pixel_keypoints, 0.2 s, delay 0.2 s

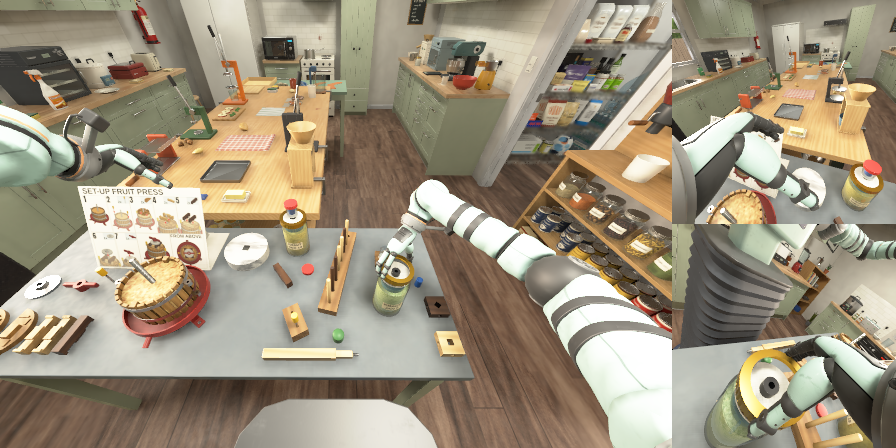R 161 119 603, 2 85 52, -86 28 -42, 81, tips 13 -14 102, 18 87 104, 4 86 106. L -354 -102 454, 49 27 83, 64 52 -56, 81, tips 13 10 103, 18 -89 104, 3 -89 105. Base. Head 0 42. Camera 698, 0 -72 -69

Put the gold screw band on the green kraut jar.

R563517522570560517544580524t499509502i499493502m501491500 L240372500 B500500500 E499500
